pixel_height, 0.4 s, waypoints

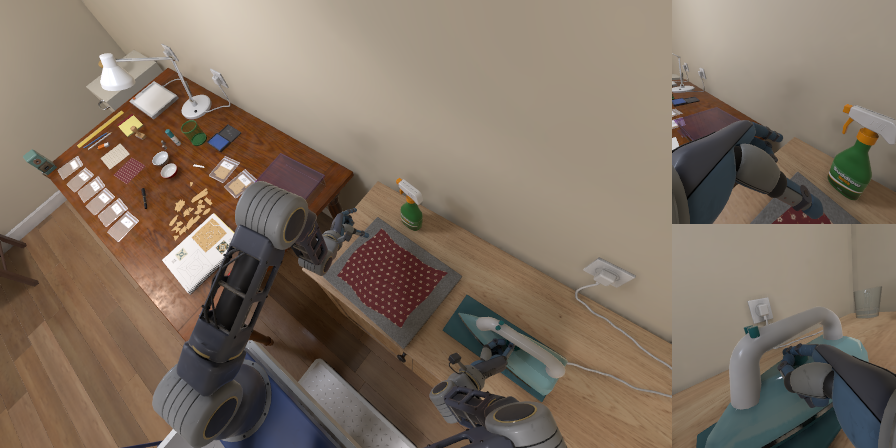R 233 1015 146, 20 44 88, 98 -11 -17, 0, tips 27 66 79, 27 95 101, 5 33 53, -8 32 50. L -105 900 483, 74 61 28, 35 0 -94, 58, tips 12 9 104, 13 -88 104, 5 -36 62, -8 -33 55. Camera 1091, -17 87 47, 98 20 0

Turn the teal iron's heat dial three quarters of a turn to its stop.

R493340067499499505500t500500500i483485504m500500500r500499500 L359221191500500500501t500500500i500500500m500500500r500500500
